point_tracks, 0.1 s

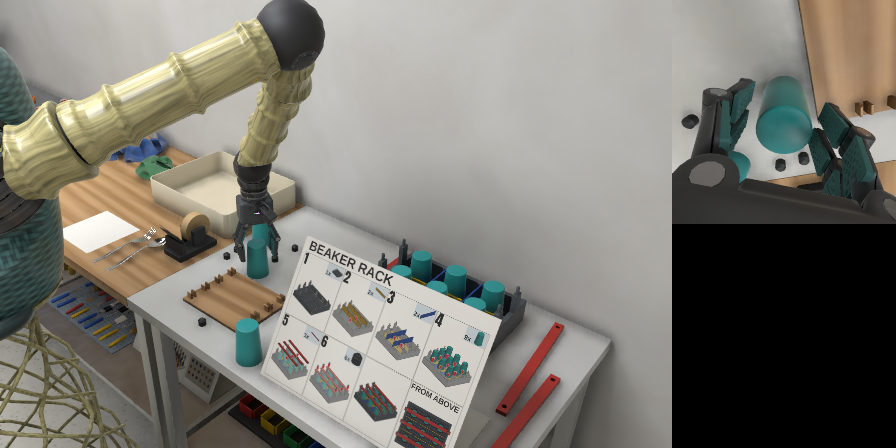R -196 63 1593, -2 87 50, -94 16 -30, 68. Camera 926, 2 -87 -50
0: (253.8, 205.8, 1.533)
1: (273.3, 245.3, 1.606)
2: (238.5, 251.2, 1.580)

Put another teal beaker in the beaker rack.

0: (253.6, 205.3, 1.533)
1: (267.3, 245.9, 1.602)
2: (244.4, 249.8, 1.585)
